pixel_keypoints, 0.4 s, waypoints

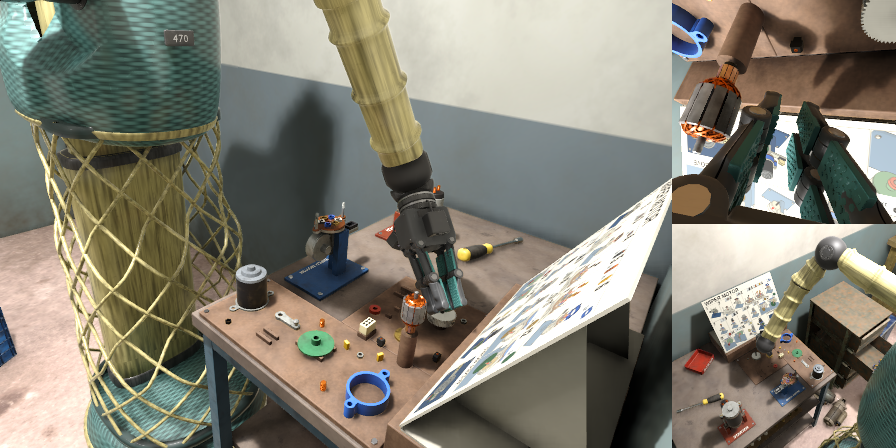R 169 117 654, 20 92 -34, 94 -9 32, 18. Base. Camera 490, 6 -90 -43

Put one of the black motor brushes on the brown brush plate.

R578543529587651532608646532 B500500500
